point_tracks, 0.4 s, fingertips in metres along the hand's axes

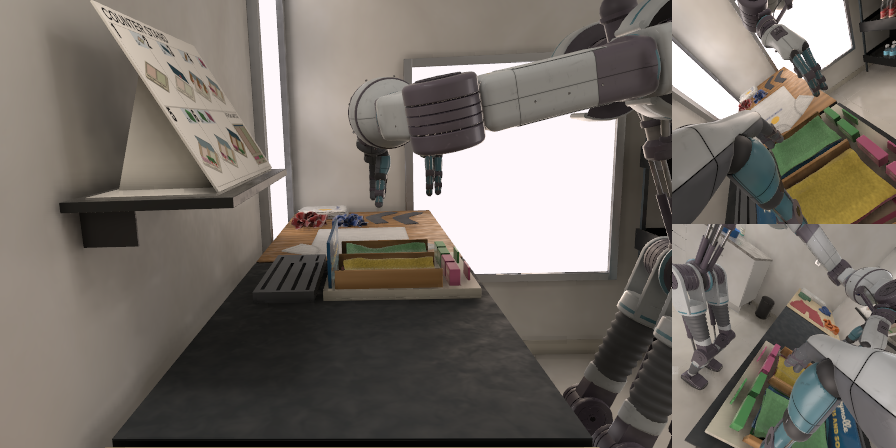R 289 -112 1598, 3 99 17, -7 17 -98, 119, tips 22 -13 152, 30 129 154, 5 130 155. L 114 -71 1405, 2 98 19, -8 19 -98, 119, tips 21 14 152, 30 -129 154, 5 -130 155. Base. Camera 434, -4 -98 -18
0: (431.1, 145.2, 1.578)
1: (428.9, 183.3, 1.667)
2: (433.8, 188.1, 1.530)
3 thumb: (0.022, -0.013, 0.152)
4 index: (0.030, 0.129, 0.154)
5 middle: (0.005, 0.130, 0.155)
10: (378.0, 150.2, 1.382)
11: (378.1, 200.0, 1.337)
12: (378.0, 192.5, 1.473)
13 thumb: (0.021, 0.014, 0.152)
14 index: (0.030, -0.129, 0.154)
15 middle: (0.005, -0.130, 0.155)
base: (0.000, 0.000, 0.000)

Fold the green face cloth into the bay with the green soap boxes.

0: (436.3, 142.3, 1.579)
1: (433.8, 180.6, 1.667)
2: (439.2, 185.1, 1.531)
3 thumb: (0.022, -0.014, 0.152)
10: (387.1, 148.6, 1.304)
11: (387.9, 201.3, 1.258)
12: (386.9, 193.5, 1.394)
